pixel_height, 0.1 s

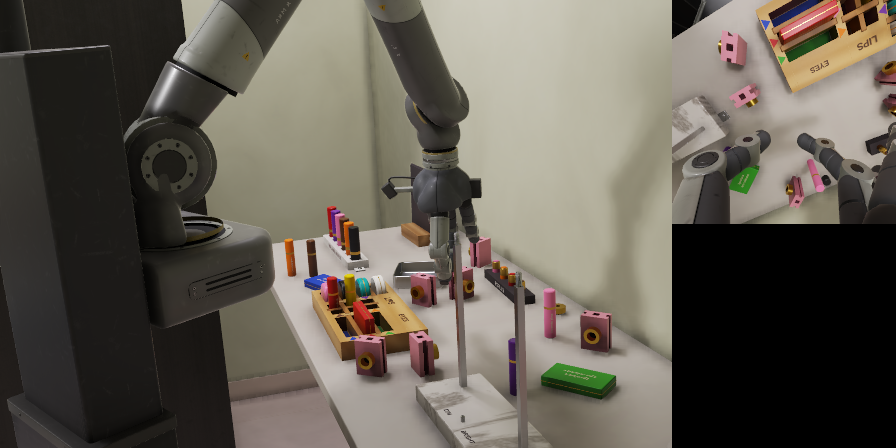R 158 428 1355, 2 100 4, 29 -5 96, 34, tips 0 -29 176, 30 124 157, 0 28 178, -30 123 159. Base. Camera 593, -2 24 97, 100 8 0

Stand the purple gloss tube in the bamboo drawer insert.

R468269165500505500501t500500500i500500500m500500500r500503497 B500500500
